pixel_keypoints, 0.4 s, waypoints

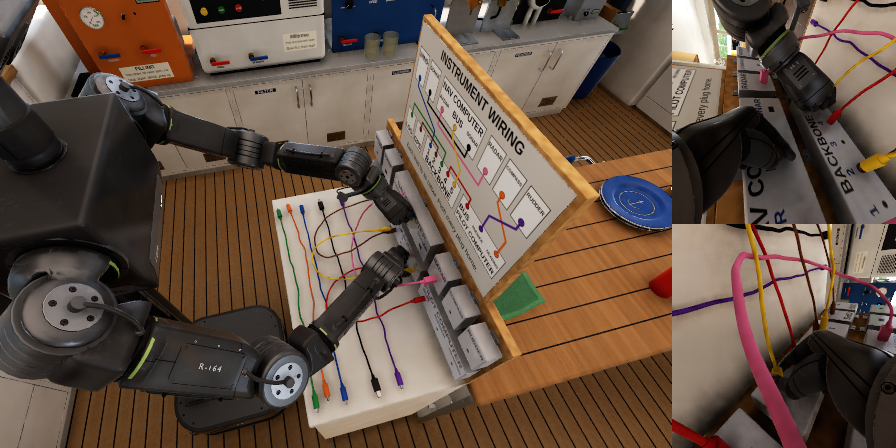R 190 125 884, 71 41 57, -25 -61 75, 1, tips 17 31 104, 14 50 105, 6 38 53, -9 36 47, -18 35 43. L 172 -14 847, 56 22 80, -45 -74 51, 0, tips 8 -46 99, 16 -31 99, 6 -39 52, -8 -36 47, -18 -35 42. Base. Camera 1661, -1 -58 -82

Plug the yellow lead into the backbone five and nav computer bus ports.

R540545501569571504568565497t499525488i504474487m500500500r500500500l501499500 L543474499562487499566496499t508488494i502507496m500501500r500500500l500500501 B500499500
